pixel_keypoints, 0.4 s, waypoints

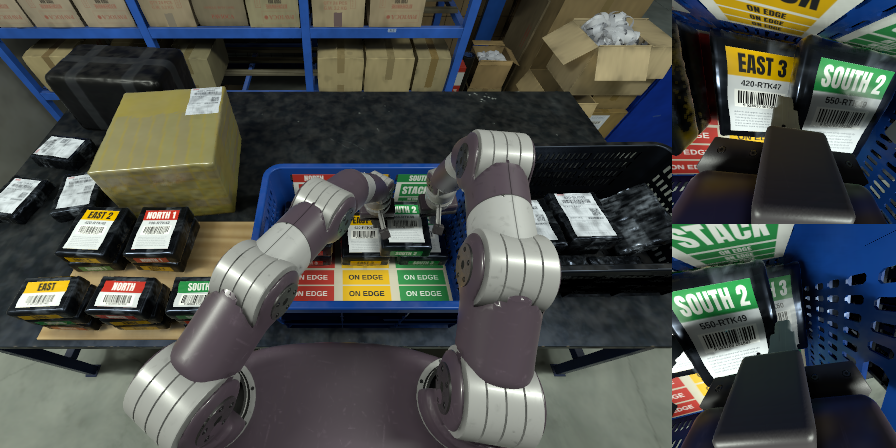R 289 -16 926, 17 39 91, 98 -11 -14, 0. L 124 -5 952, 10 37 92, 99 -3 -10, 0. Base. Head 0 55. Camera 898, 0 -57 -82

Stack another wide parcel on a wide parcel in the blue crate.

R602458487593487489600486489 L546471505552495500546496503 B500500500
